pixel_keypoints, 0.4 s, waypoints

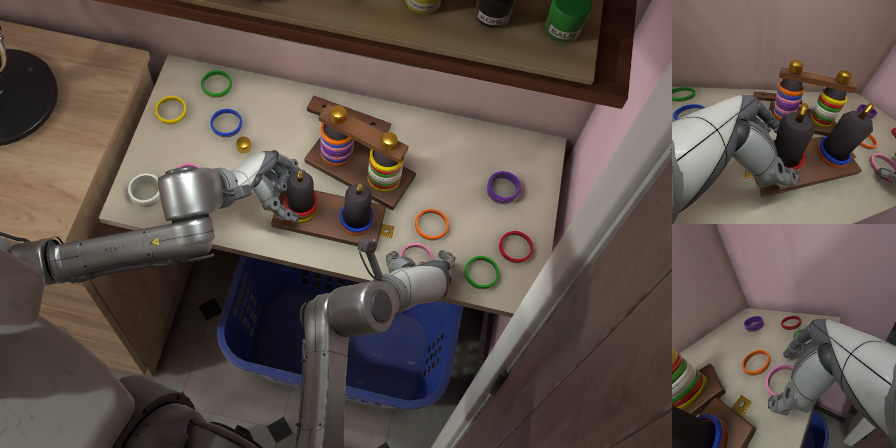R 143 54 1386, -2 -30 95, 100 4 3, 46, tips 12 8 134, 17 93 136, 7 47 80, -11 44 71. L -65 -49 1406, 66 47 59, -19 86 -47, 37, tips 12 -12 134, 16 -83 136, 7 -47 76, -11 -44 68. Base. Camera 1287, 2 -45 -89

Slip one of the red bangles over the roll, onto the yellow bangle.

R591583500t500500500i500500500m500500499r500500499 L414410507460477509465447504t500498500i500502500m500500500r500500500 B500500500
